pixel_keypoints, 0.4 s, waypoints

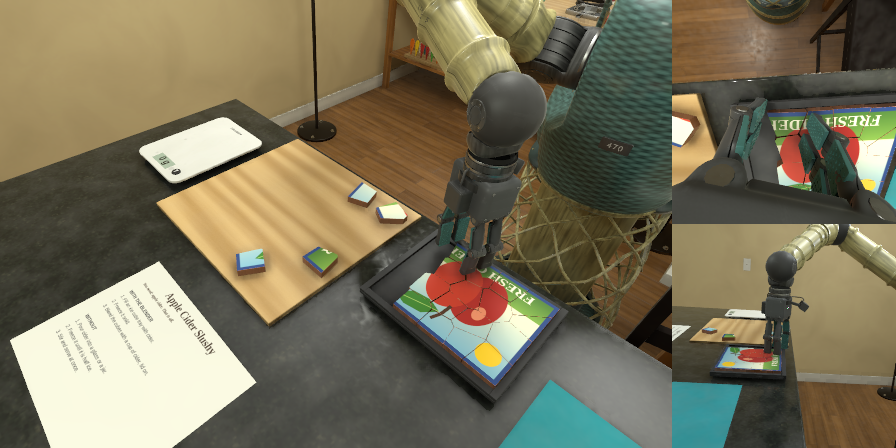R 200 36 645, 0 74 67, 38 62 -69, 55. Camera 505, 0 -73 -68

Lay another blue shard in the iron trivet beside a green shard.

R634428482601501483632546485
